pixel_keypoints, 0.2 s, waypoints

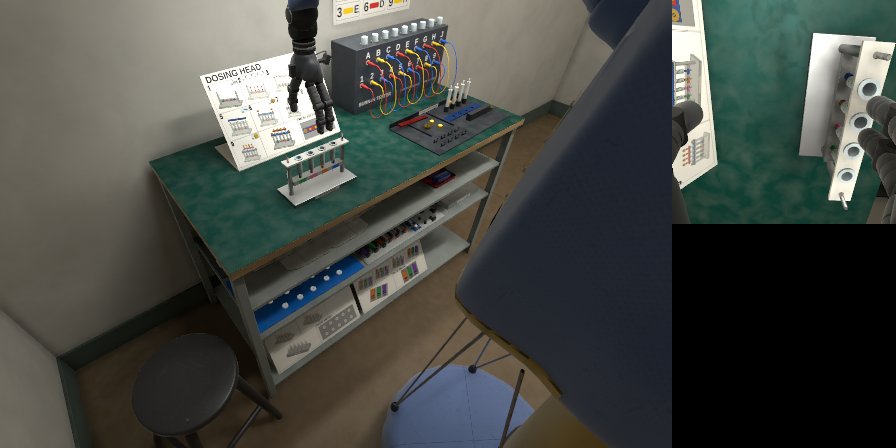R -80 -319 1050, 1 73 69, 62 54 -58, 136, tips 0 -80 177, 15 79 179, -15 78 178. Base. Camera 1474, -1 -73 -68

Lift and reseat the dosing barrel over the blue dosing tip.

R479271470467322470497348475t500506500i500489500m500489500
